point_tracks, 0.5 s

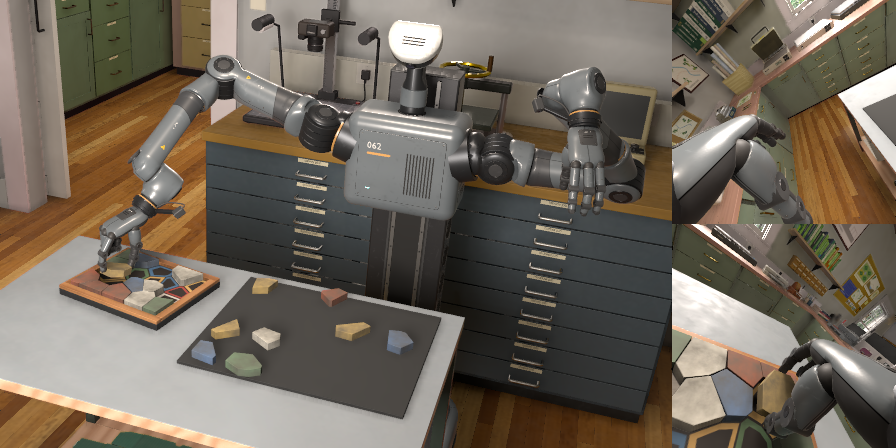R -515 93 1905, -22 94 27, -74 2 -68, 39, tips 16 8 124, 27 82 125, 6 45 64, -14 43 56. L 468 -56 1622, -6 90 42, 1 -42 91, 96, tips 17 13 122, 29 -106 123, 6 -107 125, -18 -107 121. Base. Camera 990, 6 -90 -42
0: (122.5, 214.6, 1.873)
1: (126.4, 262.0, 1.925)
2: (103.3, 263.5, 1.885)
3: (0.016, 0.008, 0.124)
4: (0.027, 0.082, 0.125)
5: (0.006, 0.045, 0.064)
6: (-0.014, 0.043, 0.056)
10: (581.6, 137.6, 1.571)
11: (563.1, 183.6, 1.675)
12: (577.5, 206.5, 1.570)
13: (0.017, 0.013, 0.122)
14: (0.029, -0.106, 0.123)
15: (0.006, -0.107, 0.125)
16: (-0.018, -0.107, 0.121)
base: (0.000, 0.000, 0.000)

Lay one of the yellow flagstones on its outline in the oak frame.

0: (122.1, 217.2, 1.876)
1: (123.2, 264.6, 1.924)
2: (105.8, 265.7, 1.894)
3: (0.017, 0.016, 0.124)
4: (0.026, 0.075, 0.125)
10: (581.8, 137.6, 1.572)
11: (563.3, 183.6, 1.675)
12: (577.7, 206.5, 1.570)
